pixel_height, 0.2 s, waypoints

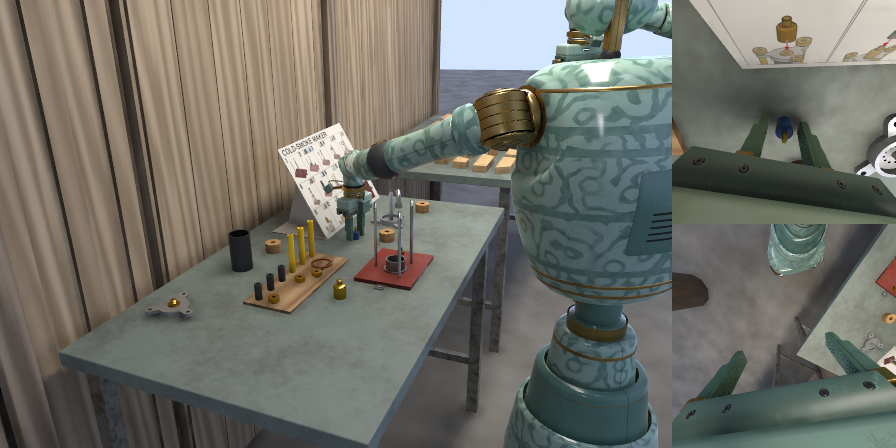R 625 237 1549, 0 100 0, -96 0 -29, 110. L 33 639 1588, 0 100 -1, 65 1 76, 40. Base. Camera 654, -1 36 93, 100 4 0

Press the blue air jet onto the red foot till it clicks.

R574090417 L354233016500500500499 B500500500
